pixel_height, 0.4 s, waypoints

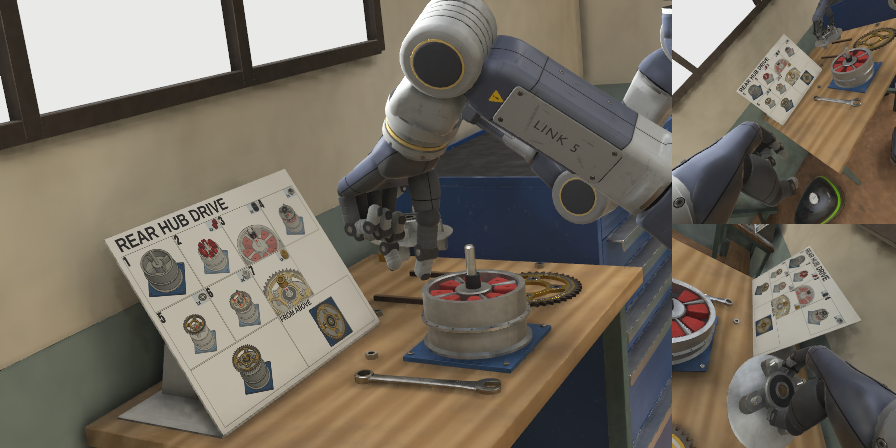R 78 390 1561, 0 100 1, -90 0 -44, 50, tips 16 15 124, 24 80 125, 7 80 125, -10 43 56, -22 42 51. L 37 261 872, 0 100 0, 54 0 -84, 17, tips 15 -24 124, 15 -70 126, 6 -43 74, -10 -40 66, -21 -39 59. Base. Camera 544, -3 24 97, 99 12 0

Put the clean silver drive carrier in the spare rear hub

R439193221500516500485t503534490i498482497m500481495r500500500l500500500 L407260283500500500499t500500500i500500500m500500500r500500500l500500500 B500500500
